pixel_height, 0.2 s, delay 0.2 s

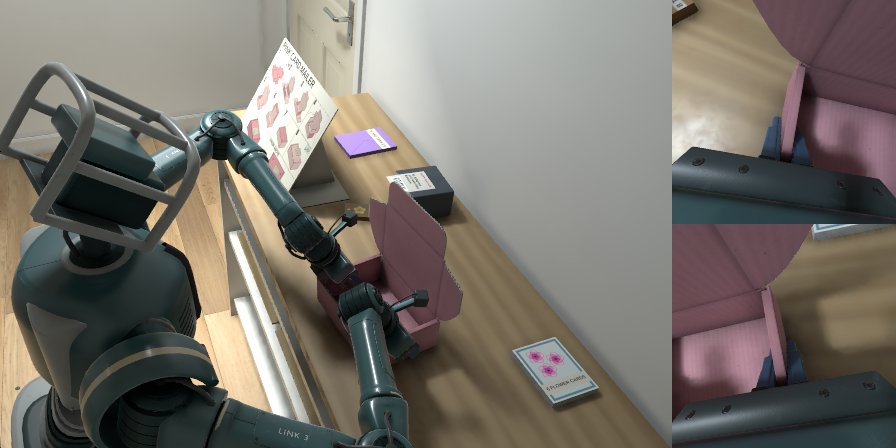R 176 963 845, 50 82 27, 47 0 -88, 10. L 75 962 1030, 51 81 27, 47 0 -88, 10. Base. Camera 989, 2 62 79, 100 -4 0

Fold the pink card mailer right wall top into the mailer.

R399343025501516498499 L357272027500516499499 B500500500
